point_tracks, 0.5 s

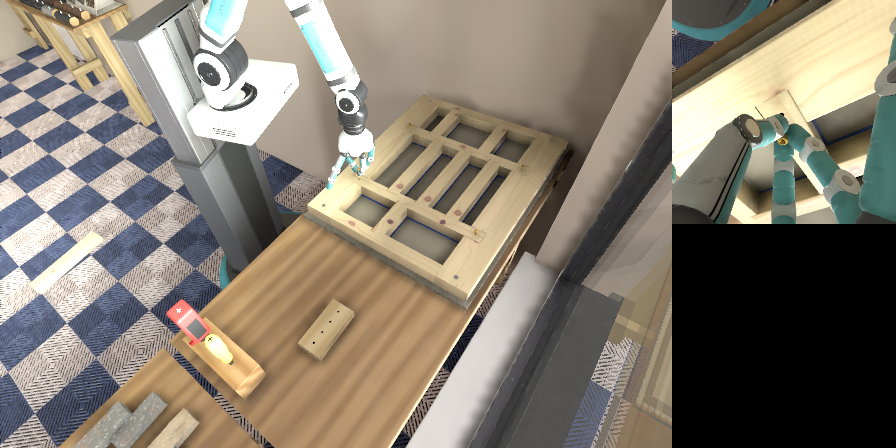R 67 -167 1181, 11 63 77, 84 35 -41, 1, tips 0 -7 147, 110 -36 132, 5 6 147, -6 8 147, -108 -35 134. Base. Camera 900, -11 -63 -77
0: (354.2, 136.6, 1.088)
1: (354.2, 167.1, 1.185)
2: (360.2, 169.2, 1.176)
3: (0.000, -0.007, 0.147)
4: (0.110, -0.036, 0.132)
5: (0.005, 0.006, 0.147)
6: (-0.006, 0.008, 0.147)
7: (-0.108, -0.035, 0.134)
base: (0.000, 0.000, 0.000)

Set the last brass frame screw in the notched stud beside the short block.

0: (354.0, 137.3, 1.088)
1: (354.1, 167.8, 1.184)
2: (359.8, 169.7, 1.176)
3: (0.000, -0.005, 0.147)
4: (0.110, -0.035, 0.132)
5: (0.003, 0.004, 0.146)
6: (-0.005, 0.006, 0.146)
7: (-0.107, -0.035, 0.134)
